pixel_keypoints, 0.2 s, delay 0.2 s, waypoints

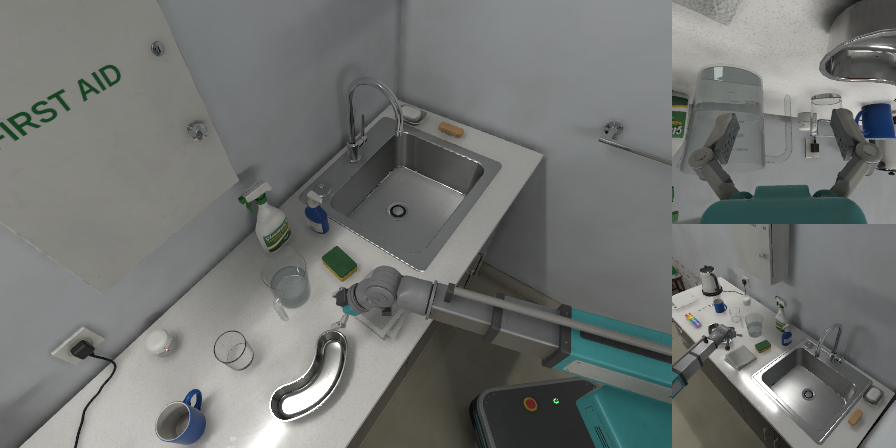R -5 221 916, -56 45 70, -3 83 -56, 70. Camera 1864, -10 -59 -80

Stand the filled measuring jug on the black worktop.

done
